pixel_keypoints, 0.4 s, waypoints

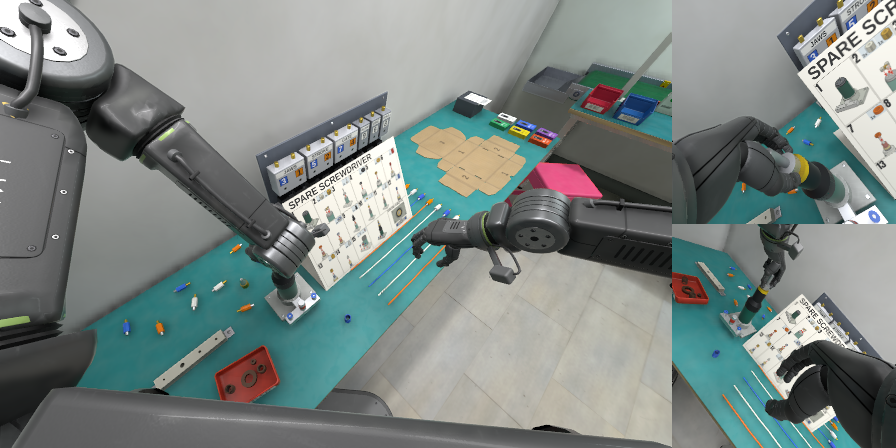R 193 69 512, 0 61 79, -83 -44 34, 31, tips 13 18 105, 20 61 105, 5 61 105, -8 34 56, -18 33 50. L -130 75 552, 3 58 81, 72 55 -42, 23, tips 13 -22 105, 20 -57 106, 6 -58 106, -8 -34 55, -18 -32 50. Base. Head 4 52. Camera 703, 0 -61 -79

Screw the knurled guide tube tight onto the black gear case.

R613494500603557502582540498t500500500i500500500m500500500r500500500l501500499 L425499509441556503441541499t501488497i499505499m499506498r500500498l500500498 B500500500 E500500
